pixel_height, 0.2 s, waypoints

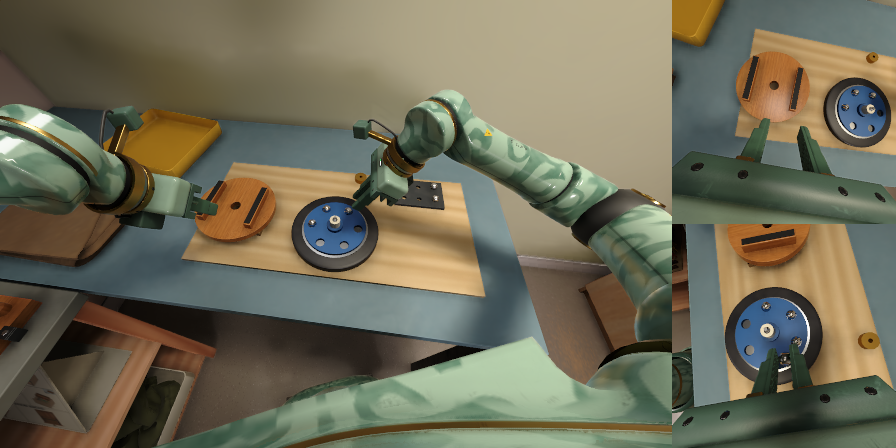R 49 394 334, -48 88 5, 10 -1 100, 17. L -237 325 262, 10 87 48, 98 0 -20, 39. Camera 500, 0 82 57, 100 0 0

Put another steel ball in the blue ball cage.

R337209112500492500496 L196205175
